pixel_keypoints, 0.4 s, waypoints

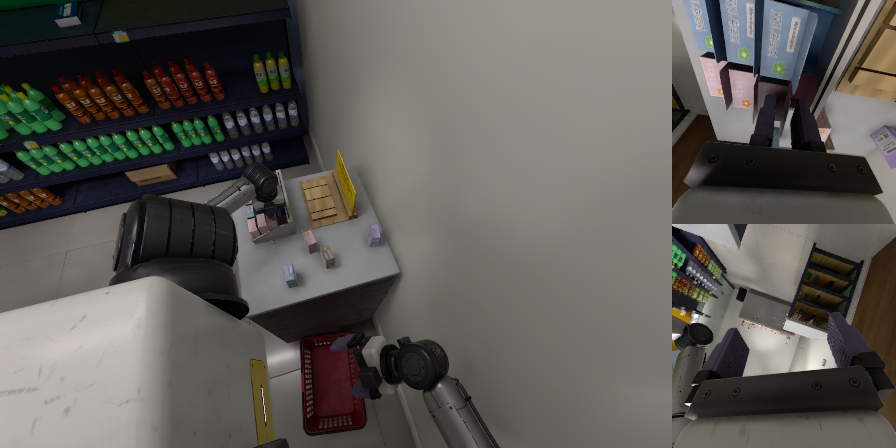R 29 310 576, -74 34 58, 41 91 -1, 94. L -214 -42 898, 0 49 87, 96 -24 14, 21. Base. Head 74 60. Camera 894, 0 -50 -87

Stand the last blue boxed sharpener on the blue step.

R560707498 L428443482444474485429479484 B500500500
